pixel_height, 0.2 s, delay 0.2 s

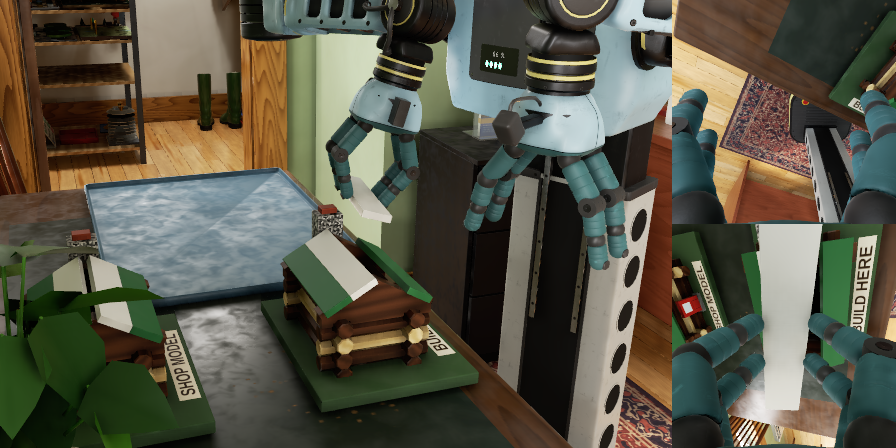R 37 314 968, -27 96 -8, 94 28 21, 32, tips 19 -22 131, 19 26 131, -19 24 131, -19 -24 131. L 198 273 719, 0 100 0, -72 0 69, 112, tips 19 66 131, 19 -66 131, -19 -66 131, -19 66 131. Base. Camera 527, 0 35 94, 100 -1 0

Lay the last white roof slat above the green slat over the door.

R371234155499487511485t500503499i500494499m500493498r500506499 L542229254 B500500500
